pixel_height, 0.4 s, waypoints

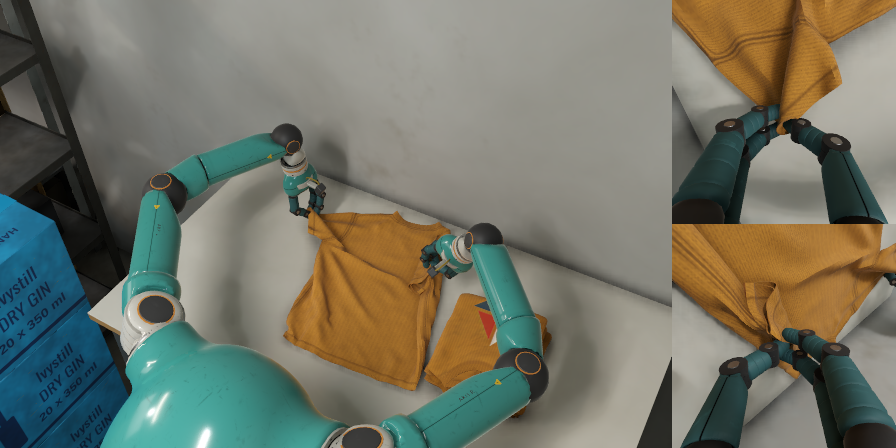R 157 1268 1169, -35 79 50, -59 -60 54, 0, tips 0 -3 145, 12 6 147, -12 -1 146. L -125 1278 1360, 15 99 4, -71 14 -69, 0, tips 0 5 146, 12 -7 146, -12 -6 148. Camera 1327, -3 70 72, 100 5 0

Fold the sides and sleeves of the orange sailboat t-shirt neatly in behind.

R443260068495503494500t500528481i500474485m500479487 L309211049t500470480i500523488m500526485
